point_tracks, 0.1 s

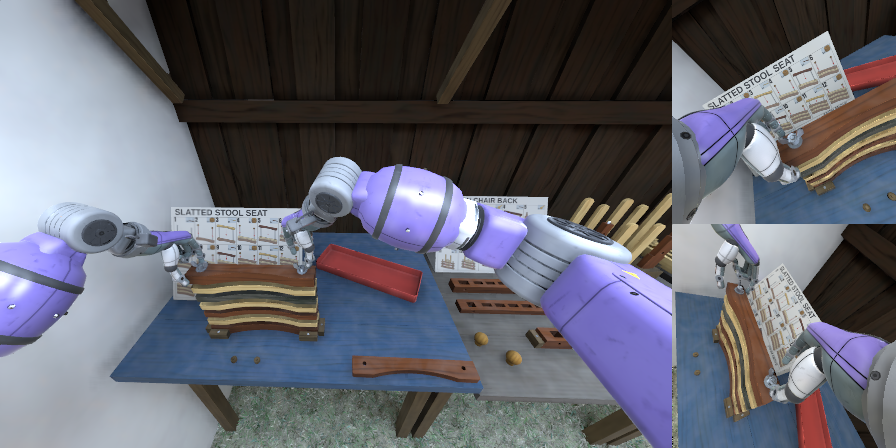R -80 71 503, 0 84 55, -68 -40 62, 25, tips 15 19 125, 15 75 126, 6 43 74, -10 40 66. L -339 109 531, 14 83 54, -3 55 -84, 35, tips 15 -12 124, 15 -81 126, 6 -44 75, -10 -40 66. Base. Head 2 33. Camera 1449, 0 -84 -55
0: (293.9, 207.9, 0.437)
1: (305.4, 259.8, 0.489)
2: (293.8, 249.9, 0.517)
3: (0.015, 0.019, 0.125)
4: (0.015, 0.075, 0.126)
5: (0.006, 0.043, 0.074)
6: (-0.010, 0.040, 0.066)
10: (164.3, 227.2, 0.467)
11: (185.1, 277.6, 0.508)
12: (198.3, 260.8, 0.554)
13: (0.015, -0.012, 0.124)
14: (0.015, -0.081, 0.126)
15: (0.006, -0.044, 0.075)
16: (-0.010, -0.040, 0.066)
base: (0.000, 0.000, 0.000)
head: (0.035, 0.577)

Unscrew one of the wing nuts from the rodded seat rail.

0: (294.5, 213.6, 0.444)
1: (303.5, 262.1, 0.501)
2: (296.3, 256.0, 0.518)
3: (0.015, 0.031, 0.125)
4: (0.015, 0.062, 0.126)
5: (0.006, 0.044, 0.074)
10: (164.4, 227.3, 0.467)
11: (187.2, 275.1, 0.515)
12: (196.6, 263.0, 0.548)
13: (0.015, -0.022, 0.124)
14: (0.015, -0.071, 0.126)
15: (0.007, -0.044, 0.074)
16: (-0.010, -0.040, 0.067)
